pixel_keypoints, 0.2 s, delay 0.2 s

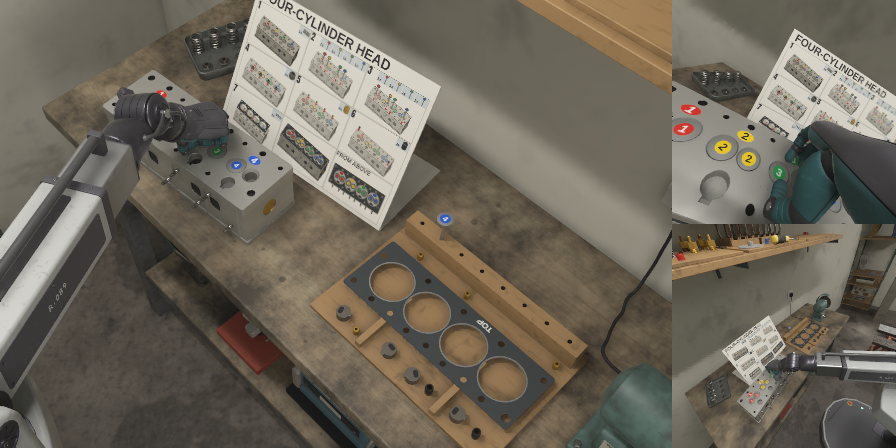R -243 -151 1538, -6 46 89, 77 -55 34, 10, tips 18 26 104, 18 67 105, 7 34 78, -8 30 71, -18 31 63. Base. Camera 1274, 0 -58 -81

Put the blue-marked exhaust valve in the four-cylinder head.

R393323481388389481405373483t499496501i499506501m500502508r499501506l500501506
